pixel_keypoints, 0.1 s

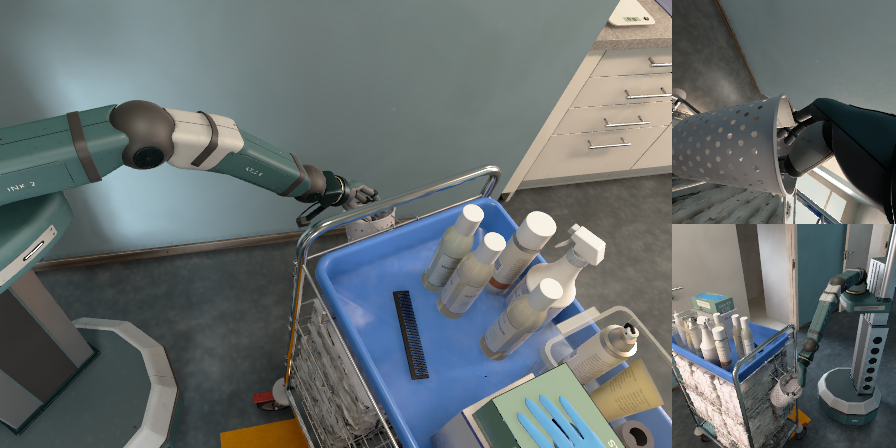R 95 -16 1180, 71 61 36, 14 -62 77, 30, tips 15 24 124, 22 70 125, 4 70 125. Camera 1798, 11 -57 -82

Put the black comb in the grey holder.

R503432494540493492542472497t500500500i500501500m500500500
